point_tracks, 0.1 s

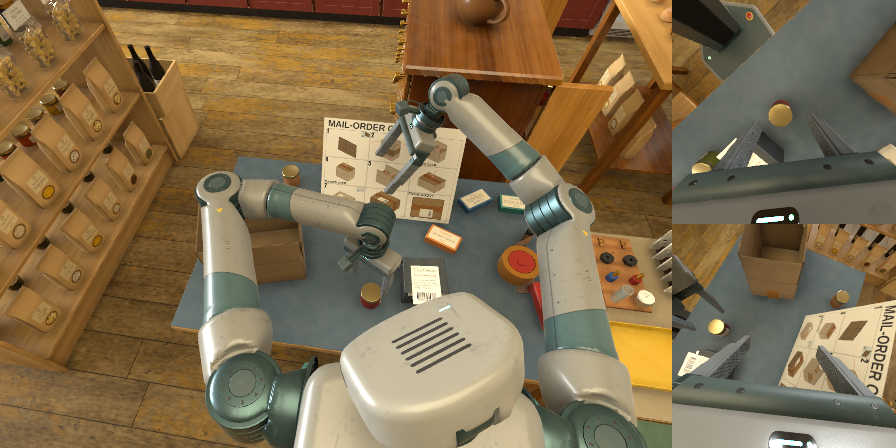R 131 -142 1013, -44 55 71, -11 -82 56, 122. L 86 145 992, 2 56 83, -78 -51 37, 86. Base. Camera 1029, -2 -57 -82
0: (410.8, 137.1, 0.927)
1: (389.6, 190.0, 0.973)
2: (379.7, 150.0, 1.053)
10: (370.6, 256.2, 0.893)
11: (351.8, 267.6, 1.011)
12: (384.9, 290.6, 0.973)
base: (0.000, 0.000, 0.000)

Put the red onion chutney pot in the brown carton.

0: (411.0, 137.2, 0.927)
1: (389.7, 190.0, 0.973)
2: (379.9, 150.0, 1.053)
10: (374.0, 263.5, 0.920)
11: (355.3, 273.8, 1.039)
12: (387.5, 296.7, 0.999)
